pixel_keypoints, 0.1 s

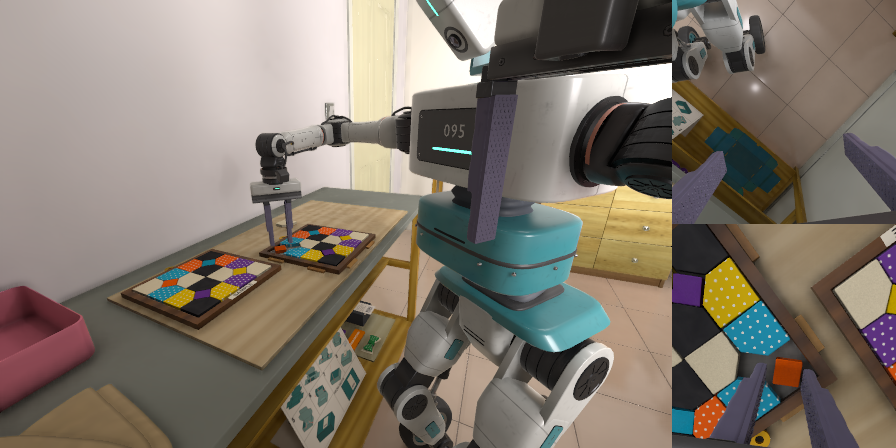R -156 43 850, 3 94 34, -95 13 -27, 39. L 157 24 205, 4 94 35, 38 31 -87, 128. Base. Camera 1180, -4 -94 -34

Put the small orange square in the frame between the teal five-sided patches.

R440459500456518501435523502 L776258500 B500500500
